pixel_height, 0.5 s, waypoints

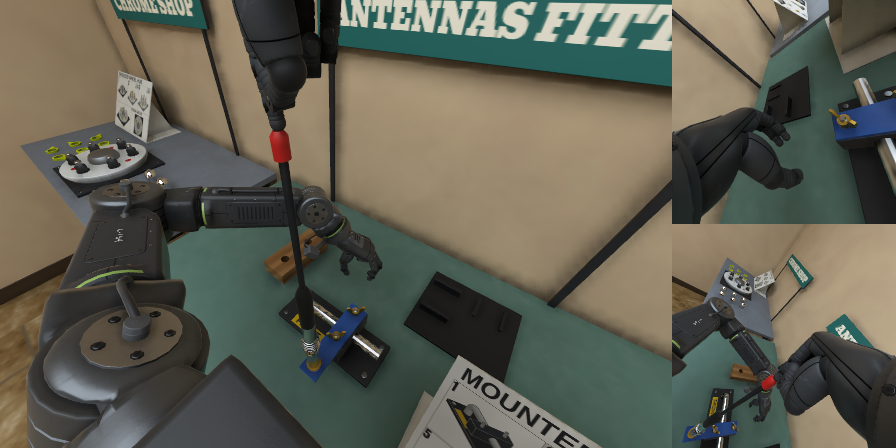R -39 65 183, -6 99 15, -36 -17 92, 0, tips 18 37 68, 14 41 105, 5 37 63, -9 33 56, -19 33 50. L 52 487 370, 0 100 0, -99 0 14, 40, tips 12 -13 104, 20 -65 105, 5 -66 105, -8 -34 55, -18 -33 50. Base. Head 38 42. Camera 603, 0 67 74, 100 0 0

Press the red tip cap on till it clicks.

R276096550499500499500t500501500i500499500m500500500r500500500l499500501 L358272116500501501500t500501500i500500500m500500500r500499499l500500499 B500500500 E499500
